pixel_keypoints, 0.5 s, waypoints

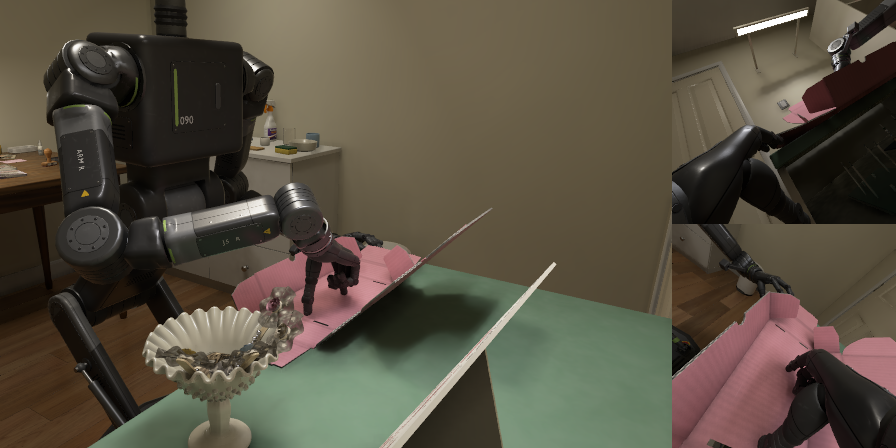R -15 139 975, -2 96 29, 58 -23 78, 68, tips 16 -11 122, 15 100 125, 6 44 75, -10 40 66, -21 39 60. L 67 106 1280, 48 66 -58, -27 74 62, 96, tips 15 12 123, 21 -104 125, 4 -106 125, -12 -107 122, -28 -104 102. Base. Camera 1209, 3 -96 -29

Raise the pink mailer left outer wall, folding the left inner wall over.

R491525504478625509500607497t503502501i502491502m500500500r500500500l500500500 L522463467525541474532501455t500500500i500498499m500499500r500500500l499499499 B500500500
